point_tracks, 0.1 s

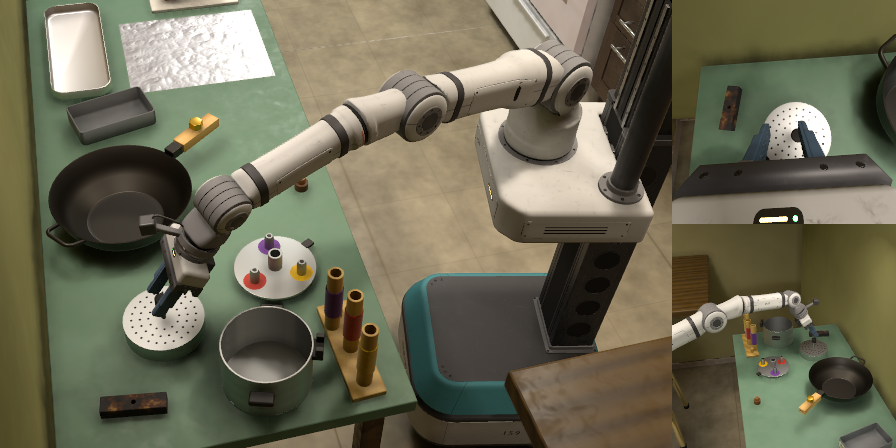R -292 122 1437, -54 68 49, -29 -70 65, 39. Camera 1250, 5 -69 -72
0: (190.6, 248.6, 1.378)
1: (160.0, 311.4, 1.418)
2: (154.1, 283.9, 1.457)

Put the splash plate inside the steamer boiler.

0: (191.7, 244.7, 1.391)
1: (161.3, 307.0, 1.431)
2: (155.4, 279.8, 1.470)
